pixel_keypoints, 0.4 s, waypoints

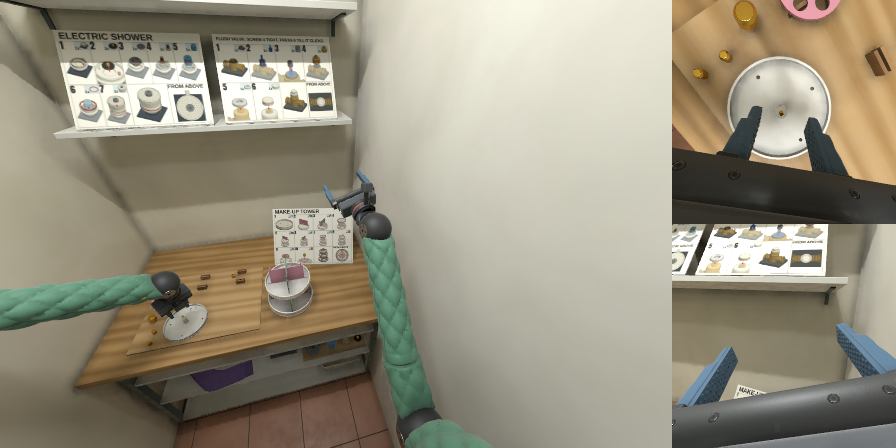R 22 -137 727, -40 -72 57, 90 -41 12, 110. L -617 337 879, -26 67 70, 55 -49 68, 48. Base. Camera 1715, 0 -81 -59

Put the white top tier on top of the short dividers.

R523473499 L337612518352624511338639523 B500500500
